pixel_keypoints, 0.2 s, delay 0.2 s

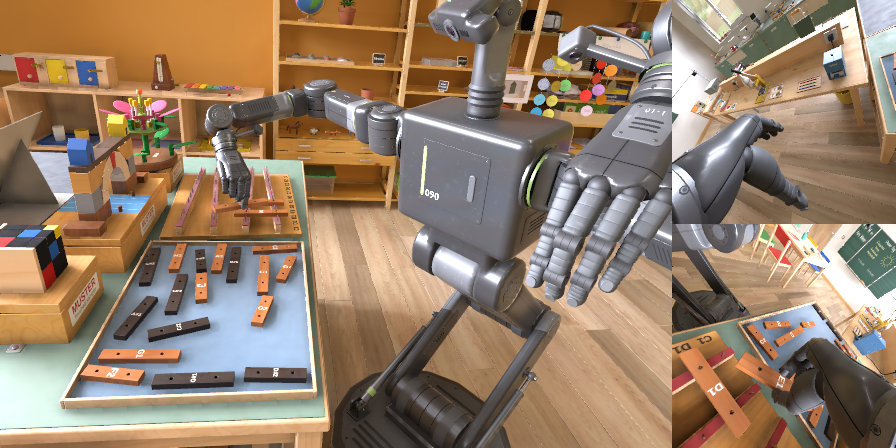R -254 -59 1162, -6 90 44, 53 40 -75, 10, tips 15 28 125, 15 63 126, 6 44 68, -10 41 60, -22 40 55. L 213 29 388, -7 90 44, 76 -24 60, 96, tips 15 12 123, 21 -106 124, 4 -106 125, -13 -107 122, -28 -104 102. Base. Camera 586, 7 -90 -44

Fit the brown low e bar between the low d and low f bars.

R420393578421451572422455578t501507498i500494498m500500500r500500500l500500500 L783347501 B500500500
